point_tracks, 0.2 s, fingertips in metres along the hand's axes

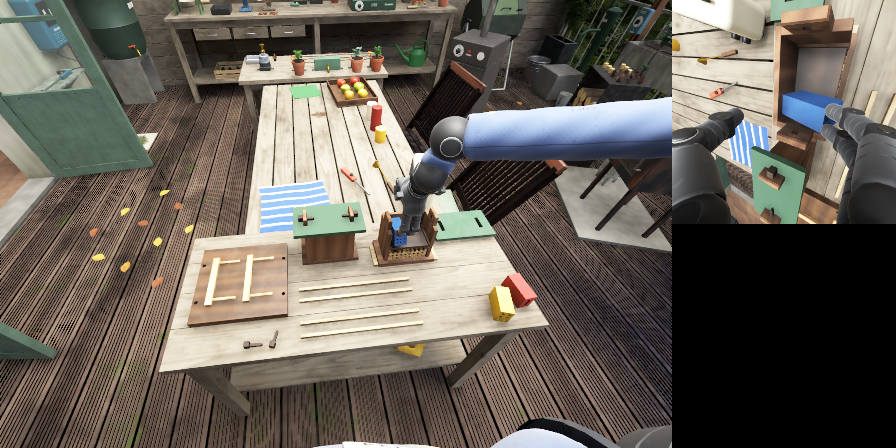R 204 -41 926, -5 27 96, 10 96 -27, 107, tips 0 -66 176, 15 64 178, -15 64 178. Base. Camera 863, 0 -68 -73
0: (410.9, 196.3, 0.811)
1: (396.4, 191.3, 0.943)
2: (402.9, 229.4, 0.909)
3 thumb: (0.000, -0.066, 0.176)
4 index: (0.015, 0.064, 0.178)
5 middle: (-0.015, 0.064, 0.178)
base: (0.000, 0.000, 0.000)

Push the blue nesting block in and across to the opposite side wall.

0: (410.9, 196.6, 0.812)
1: (396.5, 191.7, 0.944)
2: (402.9, 229.2, 0.911)
3 thumb: (0.000, -0.065, 0.177)
4 index: (0.015, 0.061, 0.178)
5 middle: (-0.015, 0.061, 0.178)
